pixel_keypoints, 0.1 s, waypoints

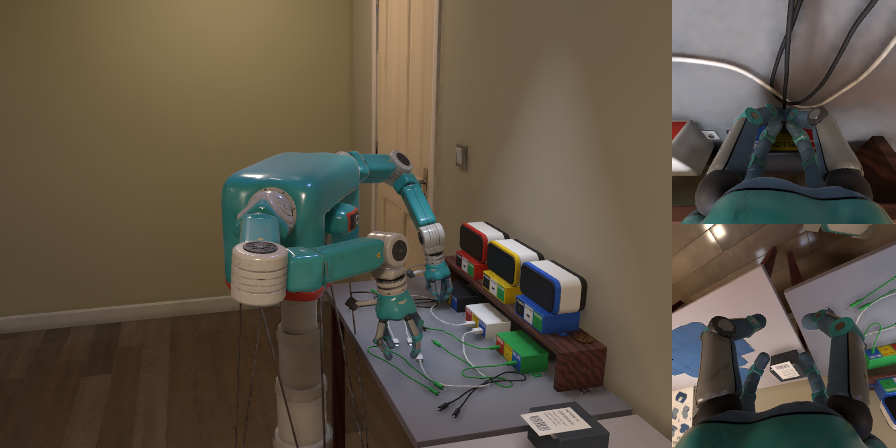R 135 253 1312, 17 95 24, 82 -28 51, 55, tips 0 -34 123, 34 0 123, 0 34 123, -34 0 123. L 334 235 2061, 18 93 31, -84 -2 54, 5, tips 0 6 121, 7 0 122, 0 -12 123, -12 0 123. Base. Camera 816, -1 -96 -27

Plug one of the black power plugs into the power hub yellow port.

R557602500551693500579673500t500499500i500500500m500500500r500500500 L602554501603605499608606502t500478483i468500469m500536467r535500470 B499500500
